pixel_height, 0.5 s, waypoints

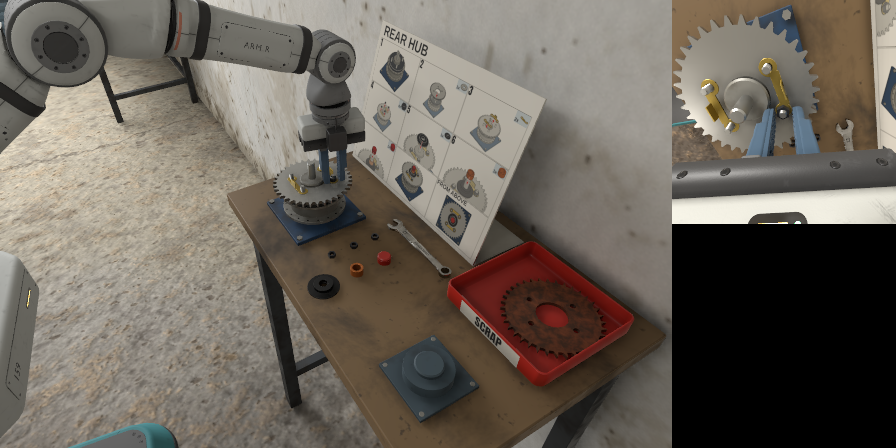R -27 509 741, -1 100 0, 96 1 27, 18. Base. Camera 605, -3 65 76, 100 4 0

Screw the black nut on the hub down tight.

R334173096500435500491 B500500500
